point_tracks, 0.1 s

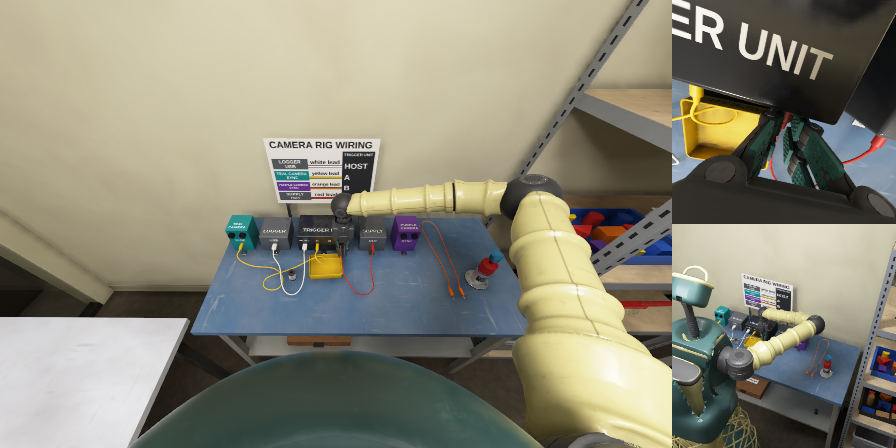R 26 101 914, 0 71 71, 100 0 0, 11. Base. Camera 781, 0 -70 -72
0: (342.0, 227.5, 0.829)
1: (337.6, 247.9, 0.914)
2: (345.1, 247.9, 0.913)
base: (0.000, 0.000, 0.000)

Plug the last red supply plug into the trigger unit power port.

0: (342.1, 227.7, 0.828)
1: (334.1, 248.1, 0.913)
2: (348.8, 248.1, 0.913)
